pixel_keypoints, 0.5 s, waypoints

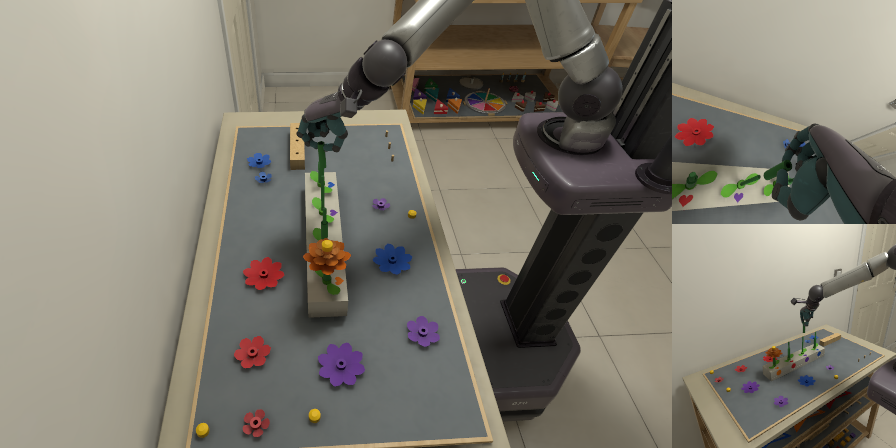R -30 -155 957, -2 70 71, -93 -27 24, 3, tips 18 34 106, 19 59 108, 7 45 63, -10 43 56, -22 42 51. Base. Camera 819, 2 -70 -72

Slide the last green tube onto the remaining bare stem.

R489328507490402510483399507t500504498i501495498m500500500r500500500l501499501 B500500500
